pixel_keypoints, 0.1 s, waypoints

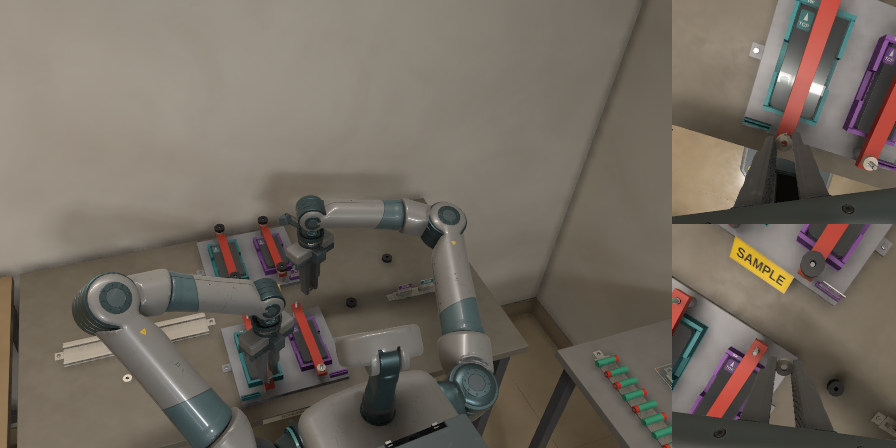R -72 169 1758, -4 76 65, 71 -43 55, 20. L -163 355 1553, -5 76 65, 69 -44 57, 21. Base. Camera 1379, 5 -76 -65

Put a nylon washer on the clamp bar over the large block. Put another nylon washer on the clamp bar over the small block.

R460556489457606492463600486 L431671500435715496428722504 B500501500
